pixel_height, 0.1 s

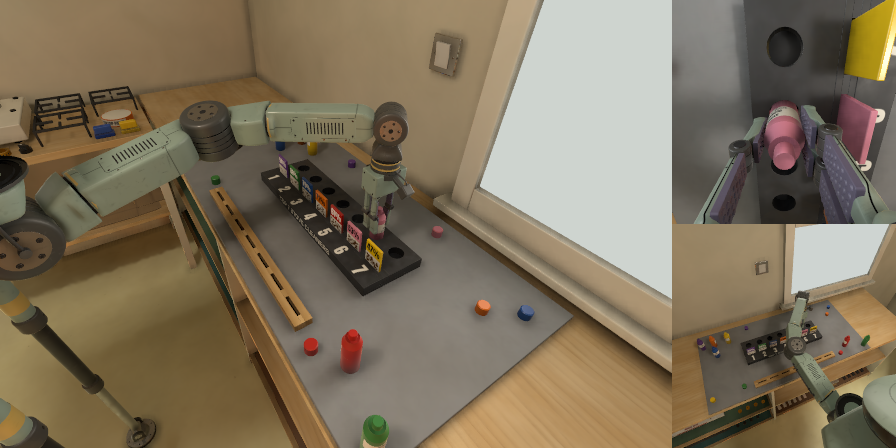R 114 520 643, 0 100 0, -84 0 -54, 33. Base. Camera 606, 1 64 77, 100 -2 0

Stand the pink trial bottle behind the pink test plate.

R377219086500500500518
